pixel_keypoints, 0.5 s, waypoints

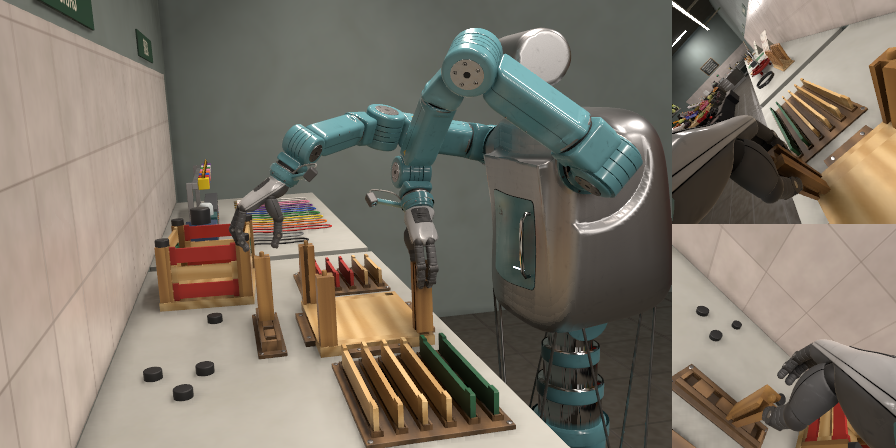R -157 40 1380, 5 98 20, -98 8 -16, 44, tips 15 17 124, 22 76 126, 4 77 125. L 162 105 1282, 4 98 17, -17 -16 97, 28, tips 14 -25 124, 21 -67 126, 4 -67 125. Base. Camera 1338, -5 -98 -19

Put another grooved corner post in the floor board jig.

R419442500438525500410529501t500500500i500500500m500500500 L581495501580583495585589506t500489497i500506498m500504498 B500500500
